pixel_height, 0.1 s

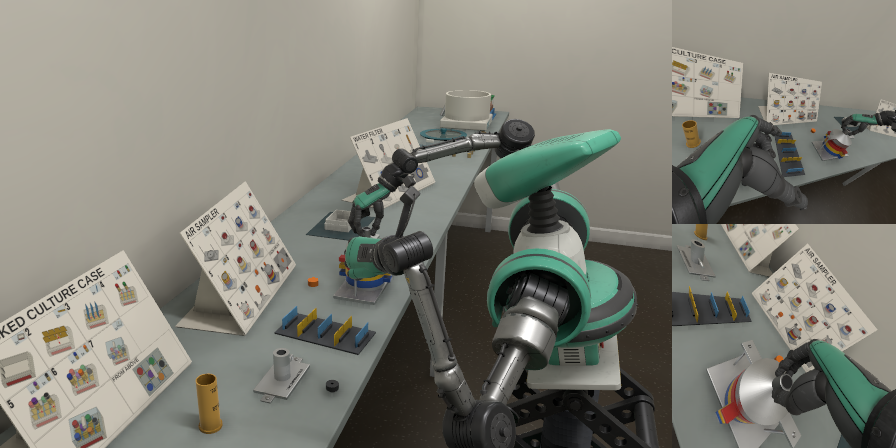R 80 657 1623, -2 100 1, -98 -2 -21, 16, tips 15 31 124, 24 61 125, 6 64 125, -10 43 56, -22 41 51. L 74 511 1123, 29 57 77, 94 0 -35, 68, tips 15 9 124, 15 -103 125, 6 -44 74, -10 -40 66, -21 -39 60. Base. Camera 828, 0 36 93, 100 1 0

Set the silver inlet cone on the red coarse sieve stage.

R366230171500500500485t503523492i498489496m500487494r500499500l500500500 L375257317500500500499t500500500i500500500m500500500r500500500l500500500 B500500500
